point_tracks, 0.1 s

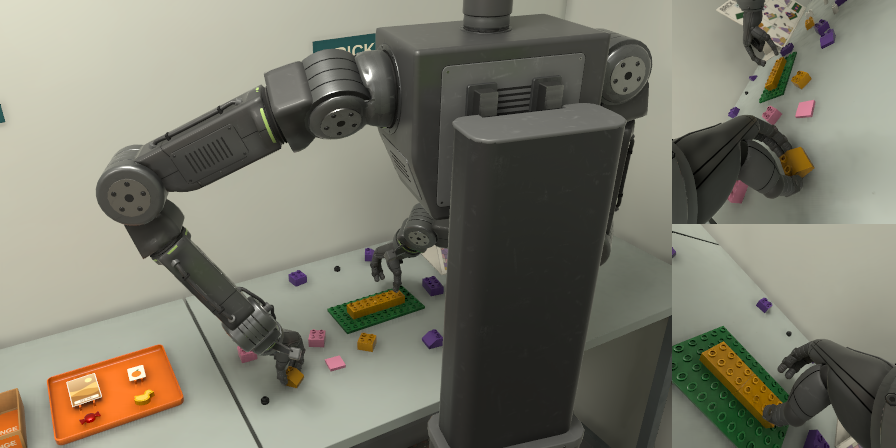R 111 126 1396, 2 89 46, -56 -37 74, 44, tips 12 10 104, 19 66 106, 4 66 105, -9 35 49, -18 34 44. L -87 277 1199, 3 88 47, -38 45 -81, 32, tips 13 -16 104, 20 -61 105, 5 -61 105, -8 -33 55, -18 -33 50. Base. Camera 817, -3 -89 -46
0: (386.7, 232.2, 1.340)
1: (395.1, 287.0, 1.372)
2: (377.2, 274.2, 1.419)
3: (0.012, 0.010, 0.104)
4: (0.019, 0.066, 0.106)
5: (0.004, 0.066, 0.105)
6: (-0.009, 0.035, 0.049)
7: (-0.018, 0.034, 0.044)
10: (284.3, 318.6, 1.143)
11: (282.6, 379.4, 1.179)
12: (294.7, 362.0, 1.220)
13: (0.013, -0.016, 0.104)
14: (0.020, -0.061, 0.105)
15: (0.005, -0.061, 0.105)
16: (-0.008, -0.033, 0.055)
17: (-0.018, -0.033, 0.050)
base: (0.000, 0.000, 0.000)

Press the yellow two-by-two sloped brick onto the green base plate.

0: (383.4, 214.9, 1.344)
1: (397.9, 268.6, 1.381)
2: (368.2, 259.2, 1.419)
3: (0.012, 0.004, 0.104)
4: (0.019, 0.073, 0.106)
5: (0.005, 0.073, 0.105)
6: (-0.009, 0.035, 0.051)
7: (-0.018, 0.033, 0.047)
10: (284.5, 318.5, 1.144)
11: (285.0, 376.2, 1.186)
12: (293.0, 364.7, 1.214)
13: (0.013, -0.020, 0.104)
14: (0.020, -0.056, 0.105)
15: (0.005, -0.056, 0.105)
16: (-0.008, -0.033, 0.054)
17: (-0.018, -0.033, 0.051)
